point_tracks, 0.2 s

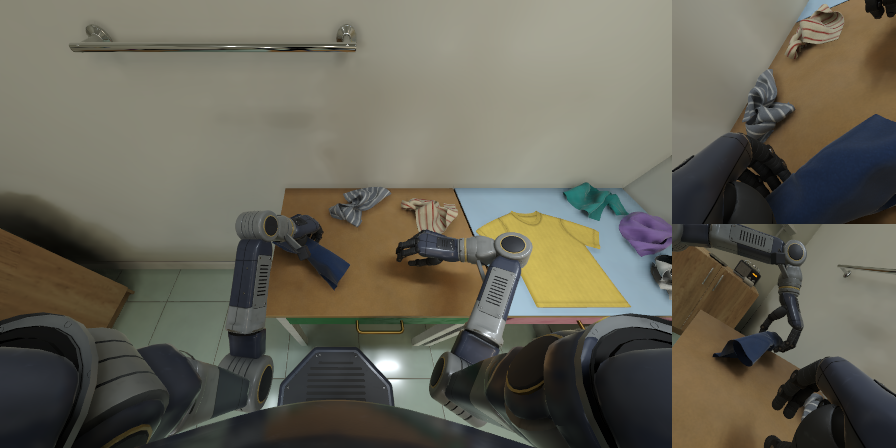R 199 100 633, -43 40 81, -85 -49 -21, 24, tips 15 27 124, 24 67 125, 6 66 125, -10 40 66, -21 39 59. L -79 62 684, 0 58 81, -64 62 -45, 46, tips 16 -11 124, 21 -72 125, 4 -71 125, -13 -68 122, -27 -67 109. Base. Head 0 54. Camera 1447, 0 -58 -81
0: (440.1, 244.9, 0.536)
1: (411.7, 262.1, 0.638)
2: (399.4, 255.0, 0.628)
3: (0.015, 0.027, 0.124)
4: (0.024, 0.067, 0.125)
5: (0.006, 0.066, 0.125)
6: (-0.010, 0.040, 0.066)
7: (-0.021, 0.039, 0.059)
10: (304.8, 220.1, 0.586)
11: (301.5, 250.7, 0.669)
12: (316.4, 236.4, 0.699)
13: (0.016, -0.011, 0.124)
14: (0.021, -0.072, 0.125)
15: (0.004, -0.071, 0.125)
16: (-0.013, -0.068, 0.122)
17: (-0.027, -0.067, 0.109)
base: (0.000, 0.000, 0.000)
head: (0.002, 0.951)

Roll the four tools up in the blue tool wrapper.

0: (440.0, 244.8, 0.536)
1: (411.7, 262.1, 0.638)
2: (399.3, 254.9, 0.628)
3: (0.014, 0.026, 0.125)
5: (0.006, 0.067, 0.125)
10: (306.5, 224.0, 0.577)
11: (305.4, 253.4, 0.662)
12: (315.7, 241.1, 0.687)
13: (0.015, -0.020, 0.124)
14: (0.021, -0.067, 0.124)
15: (0.004, -0.070, 0.125)
16: (-0.013, -0.066, 0.122)
17: (-0.027, -0.068, 0.109)
head: (-0.001, 0.951)
